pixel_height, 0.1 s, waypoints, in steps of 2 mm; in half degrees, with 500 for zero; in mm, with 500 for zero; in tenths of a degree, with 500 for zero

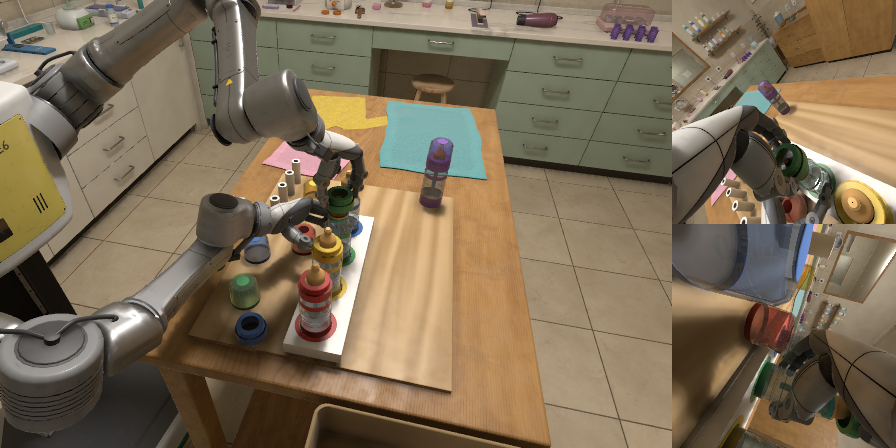R 11 569 625, 88 39 -28, 30 0 95, 48, tips 13 18 134, 25 82 135, 6 82 135, -11 81 131. L 17 453 623, 0 100 0, -72 0 -69, 47, tips 13 -18 134, 26 -81 135, 7 -81 135, -11 -47 60. Base. Camera 1499, 1 64 77, 100 -2 0

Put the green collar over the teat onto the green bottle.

R334240466500498500485t502523495i499487498m500492499r500497499 L338197520500500500486t502476496i499512498m499511497r500500500 B500500500
